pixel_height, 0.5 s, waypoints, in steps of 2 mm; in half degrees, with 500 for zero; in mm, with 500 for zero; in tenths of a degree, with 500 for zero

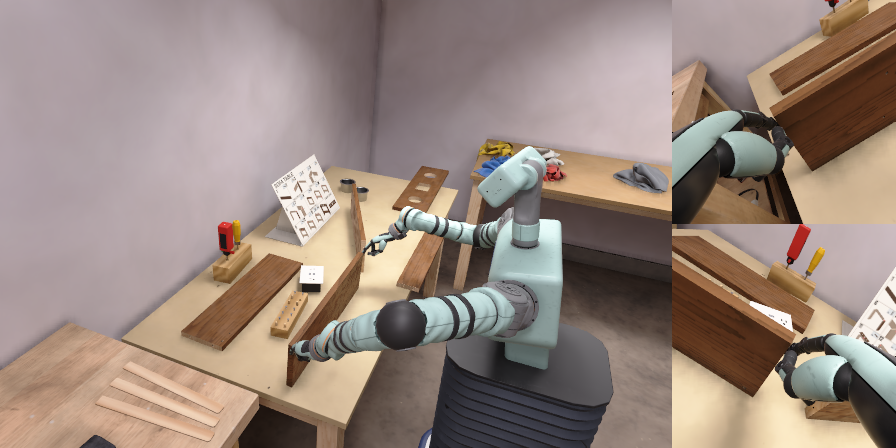R 184 929 1462, -11 95 -28, -90 2 43, 0, tips 27 65 79, 22 94 102, 5 34 54. L -34 931 943, 12 95 29, 93 -2 -35, 0, tips 28 -65 80, 21 -97 100, 4 -34 54. Base. Camera 1787, 2 47 88, 100 -4 0

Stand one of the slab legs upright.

R374259431498495498500i519493500m500500501 L309358430500504498500t500500500i517511502m500500500 B500500500
